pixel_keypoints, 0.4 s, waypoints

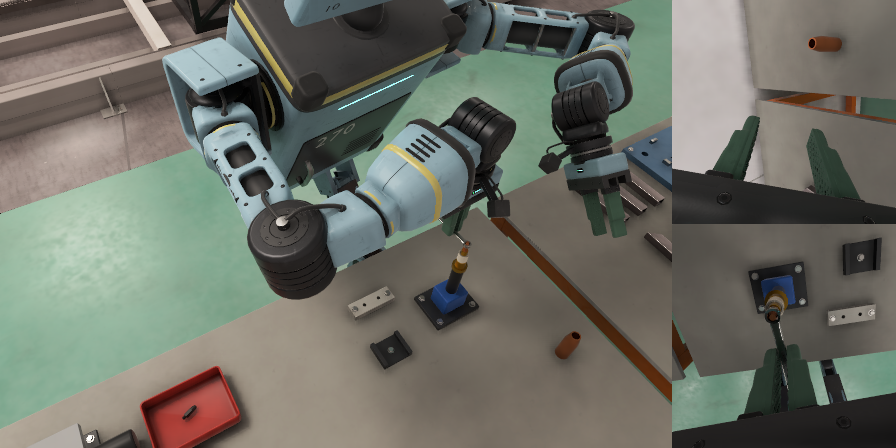R 198 2 865, -1 64 77, -83 42 -36, 8. L 457 8 855, 25 97 4, -5 -3 100, 46. Base. Camera 1691, 2 -63 -77

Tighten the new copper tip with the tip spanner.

R628429504618500502609507505 L748426510747529505779529510 B500500500
